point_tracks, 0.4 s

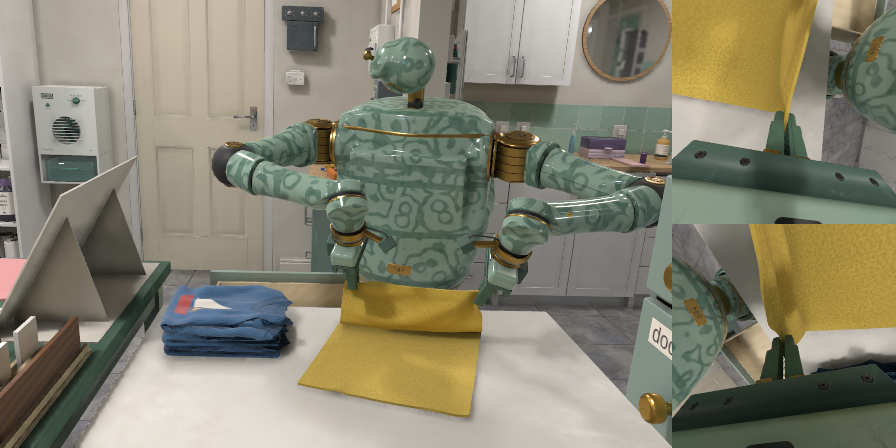R 36 120 1208, 8 78 62, -28 61 -74, 5. L 283 143 1133, -22 70 67, 23 -63 74, 3. Base. Camera 1346, 3 -96 -26
0: (348.5, 236.6, 1.134)
1: (353.8, 276.8, 1.217)
2: (350.8, 284.9, 1.199)
10: (505.5, 255.2, 1.052)
11: (480.1, 291.9, 1.141)
12: (479.5, 300.5, 1.124)
base: (0.000, 0.000, 0.000)

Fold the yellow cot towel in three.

0: (342.8, 260.9, 1.114)
1: (350.3, 295.2, 1.205)
2: (347.8, 302.9, 1.192)
10: (503.0, 282.3, 1.033)
11: (477.8, 312.1, 1.130)
12: (477.2, 320.7, 1.117)
